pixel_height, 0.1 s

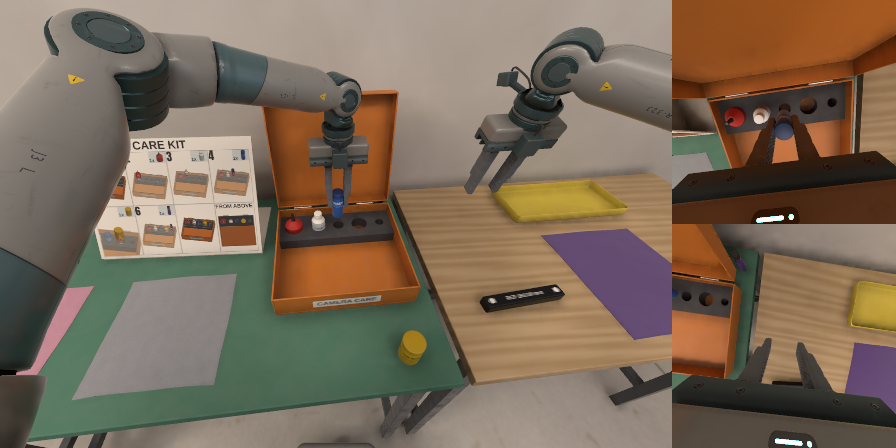R 325 353 489, -2 98 20, 99 0 10, 47. L 4 437 541, 0 100 -1, 99 0 10, 29. Base. Head 0 44. Camera 562, 0 69 72, 100 0 0

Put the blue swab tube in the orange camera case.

R481185209 L337208096501500500494 B500500500 E499499
